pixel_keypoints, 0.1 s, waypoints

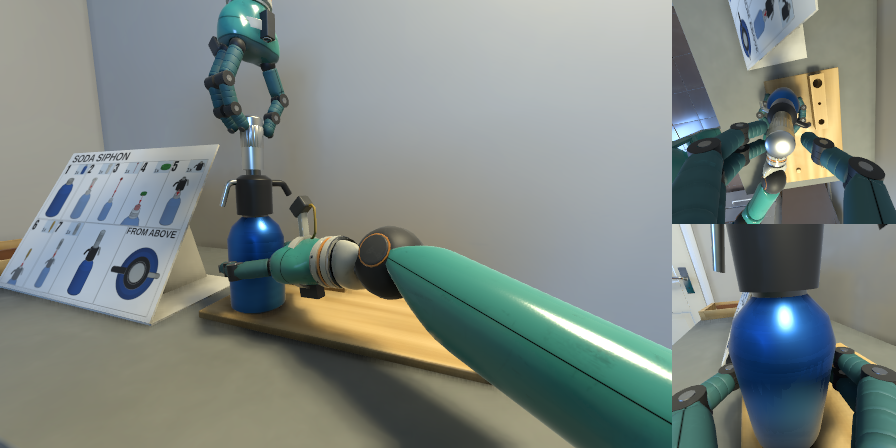R -126 57 420, -77 8 63, 62 -12 77, 69, tips 0 -44 145, 12 42 146, -12 43 146. L -118 -144 389, -1 99 14, 57 -11 81, 36, tips 0 27 145, 12 -26 146, -12 -26 146. Base. Head 23 8. Camera 196, 0 -99 -15

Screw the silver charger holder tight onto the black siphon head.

R473555503396563516438547490t500531493i500475496m500474496 L413213502425355518407341483t500500500i500500500m500500500 B500500500 E499500
